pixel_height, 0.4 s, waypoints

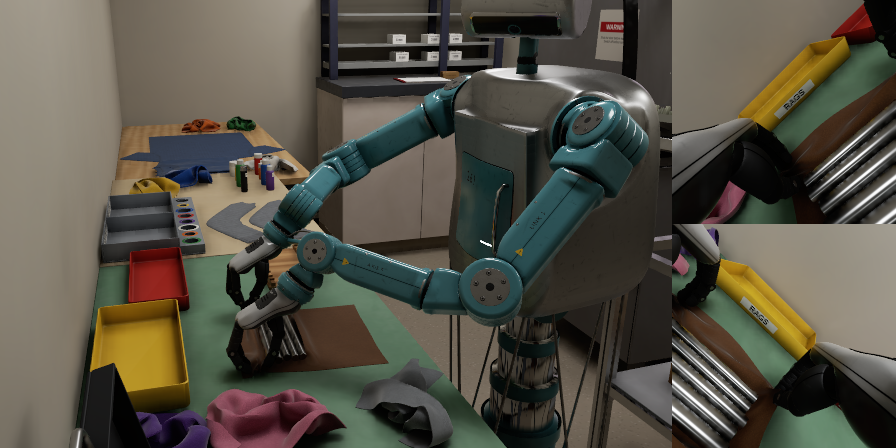R -177 554 1206, -5 100 -1, -96 -5 -28, 0, tips 13 44 123, 17 55 126, 4 52 125. L -135 571 1009, -3 100 -1, 96 3 28, 21, tips 16 -30 124, 21 -66 125, 4 -67 125. Base. Camera 589, 0 31 95, 100 0 0

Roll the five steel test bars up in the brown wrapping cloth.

R247302036t505522490i503482493m500492496 L258361016500500500504t499502501i500500501m500502501
